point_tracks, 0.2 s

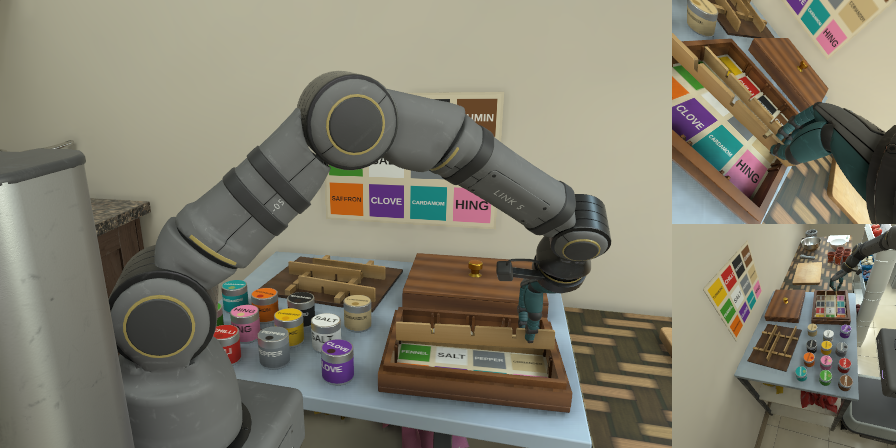R 282 159 782, -3 97 26, 15 -25 96, 0, tips 13 33 104, 18 46 104, 3 45 102. Base. Camera 478, -3 -95 -30
0: (539.0, 253.4, 0.751)
1: (529.7, 334.7, 0.772)
2: (527.0, 328.7, 0.791)
3: (0.013, 0.033, 0.104)
4: (0.018, 0.046, 0.104)
5: (0.003, 0.045, 0.102)
base: (0.000, 0.000, 0.000)

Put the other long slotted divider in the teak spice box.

0: (537.5, 258.7, 0.754)
1: (529.1, 339.6, 0.775)
2: (526.4, 333.5, 0.794)
3: (0.014, 0.046, 0.100)
4: (0.017, 0.040, 0.101)
5: (0.003, 0.040, 0.100)
